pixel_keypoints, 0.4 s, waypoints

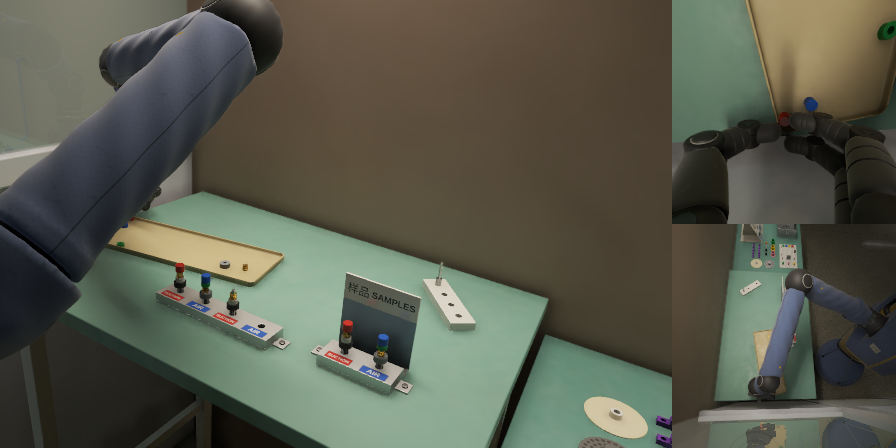R -481 -25 1233, -25 90 37, -55 18 -81, 5, tips 0 -15 158, 15 15 161, -15 11 159. Base. Camera 501, 9 -92 -37

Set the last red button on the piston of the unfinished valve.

R305414487302486485296489489t500503499i500495498m500500500 B500500500
